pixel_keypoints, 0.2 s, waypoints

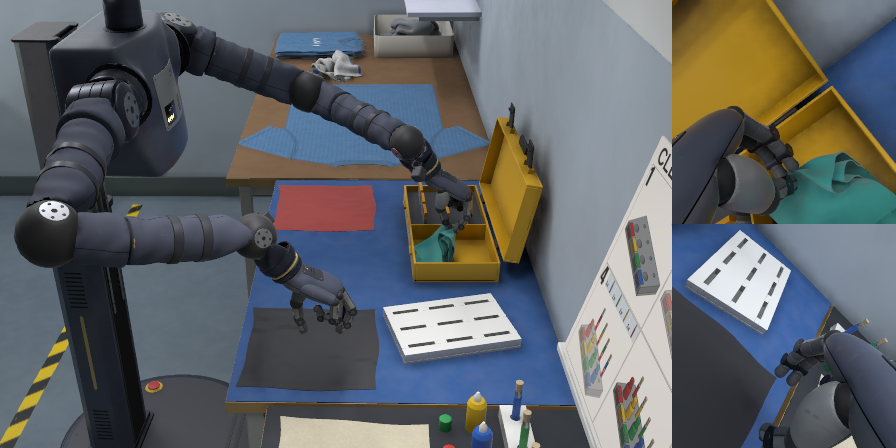R -25 176 1393, 2 88 48, 99 -7 9, 46, tips 15 16 124, 24 78 125, 6 77 125, -10 40 66, -22 39 60. L 256 6 1762, 1 88 48, -100 0 2, 0, tips 13 -41 124, 23 -55 123, 6 -54 126, -10 -43 56, -22 -42 51. Base. Camera 946, -1 -88 -48

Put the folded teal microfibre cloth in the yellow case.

R483561500465651500505646500t500500500i500500500m500500500l500500500 L621433502613507502622507502t505471486i498508496m499518490r500500500l500500500 B500500500
